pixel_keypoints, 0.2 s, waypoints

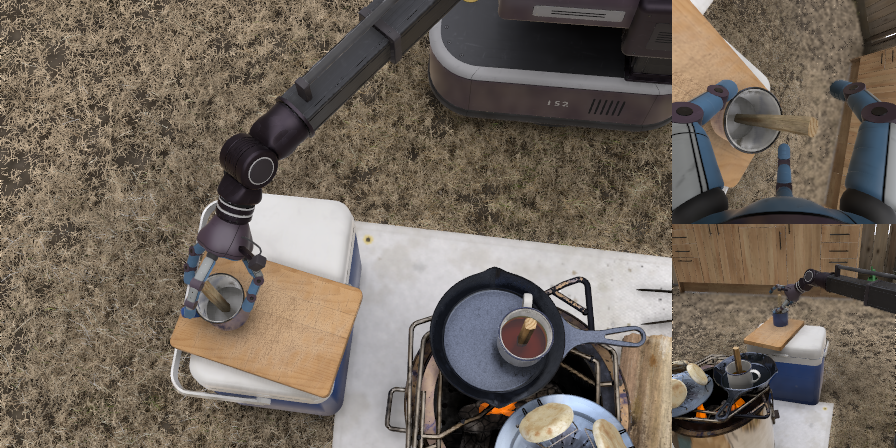R -209 120 1481, -30 88 36, -94 -21 -26, 112, tips 0 -64 146, 55 32 146, -55 32 147. Camera 1896, -9 -32 -94

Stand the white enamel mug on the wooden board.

R388503481410612481328587480t500500500i500500500m500500500
